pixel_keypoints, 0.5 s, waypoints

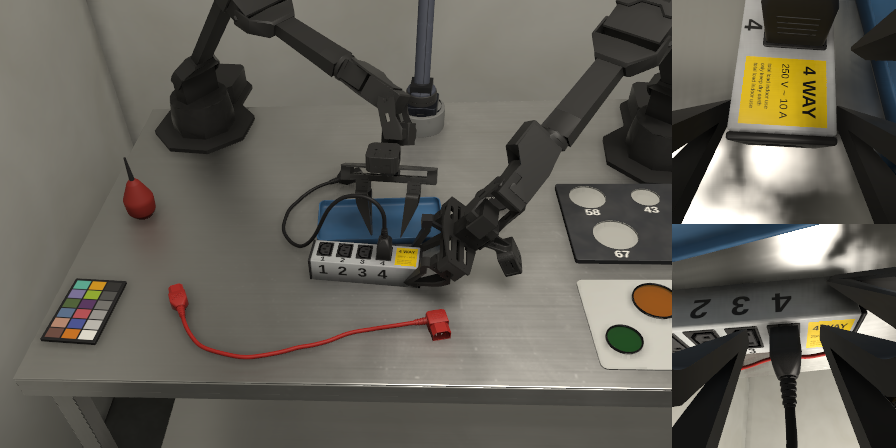R 81 8 1031, -4 98 17, 98 7 -19, 46. L 125 68 1031, -59 54 60, 16 -65 74, 66. Camera 762, -6 -75 -66

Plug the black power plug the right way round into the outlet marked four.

R553333523531443511568446512 L654467461598505464596560462
